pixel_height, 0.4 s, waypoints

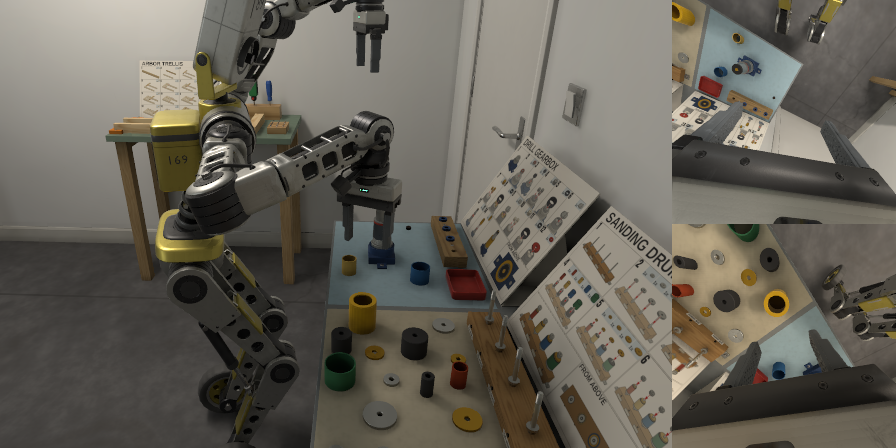R 62 428 839, 0 100 1, -90 -1 44, 67. L 78 161 1252, 0 100 0, -23 0 97, 110. Base. Camera 613, 0 43 90, 100 0 0

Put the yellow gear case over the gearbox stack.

R363275119499493499500 L367063452 B500500500
